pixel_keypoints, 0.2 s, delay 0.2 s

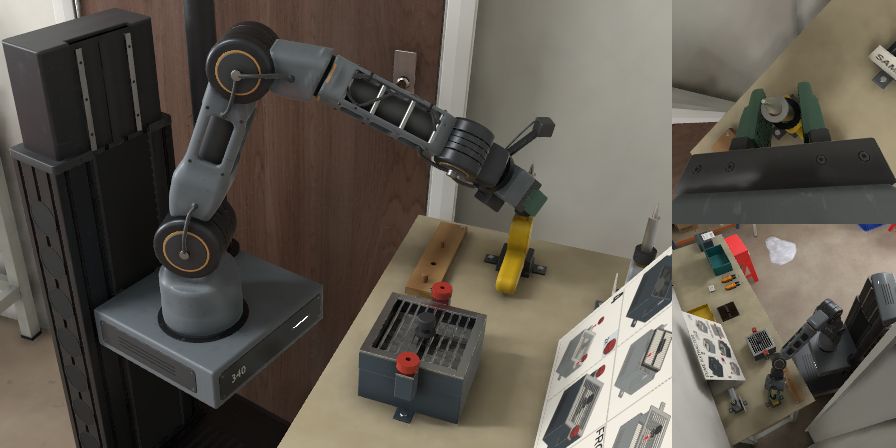R 310 -41 1256, 65 37 66, 49 45 -74, 29. Base. Camera 740, 2 -86 -52

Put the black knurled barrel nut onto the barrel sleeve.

R641406518686458492691467508 B500500500
